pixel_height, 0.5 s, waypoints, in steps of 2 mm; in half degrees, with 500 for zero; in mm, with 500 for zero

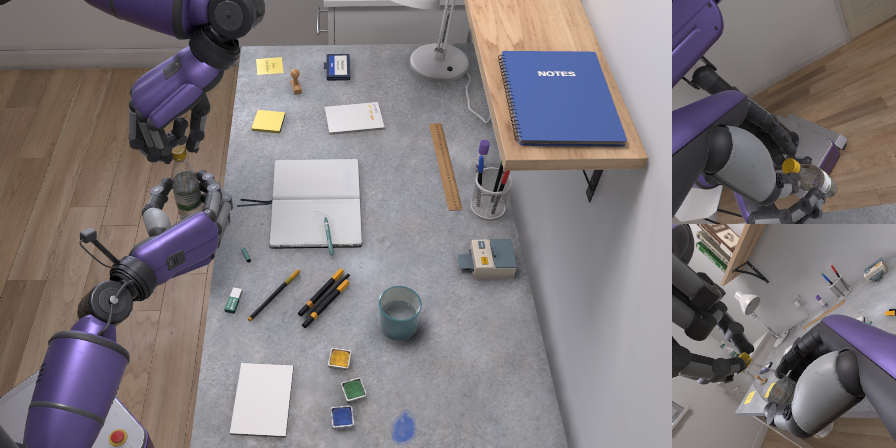R -332 1088 1050, -15 11 98, 99 0 15, 49, tips 27 44 217, 36 119 219, 7 119 219, -22 117 213, -48 119 191. L -331 982 1058, 0 100 0, 95 0 30, 30, tips 26 -55 218, 42 -112 219, 11 -110 219, -17 -70 116, -38 -68 104. Camera 1995, -1 76 65, 100 1 0

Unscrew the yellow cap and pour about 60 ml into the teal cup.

R185184453500500500485t500528493i500483496m501491497r501496499l500499500 L177146504500500500493t500499499i500508500m500503499r500500500l500501500
